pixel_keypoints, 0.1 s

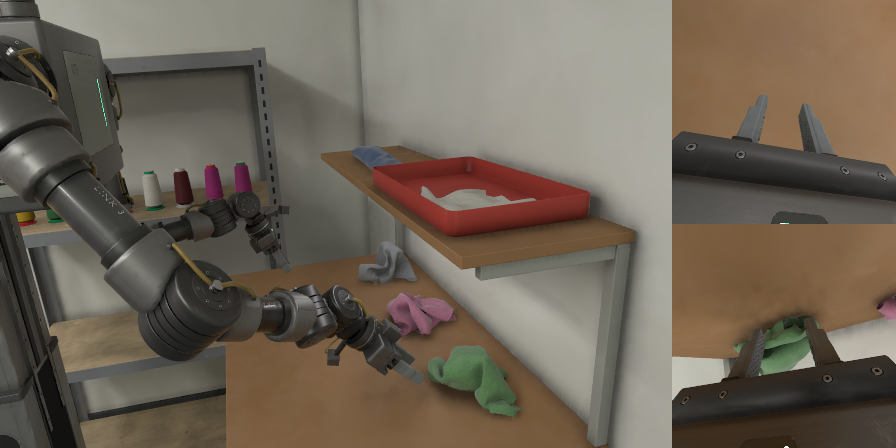R 147 279 933, 74 58 34, -16 -34 93, 49. L -141 114 1342, 50 79 35, 22 27 -94, 39. Base. Camera 592, -7 -95 -30

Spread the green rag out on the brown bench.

R531667500581730500569697500 L425509500
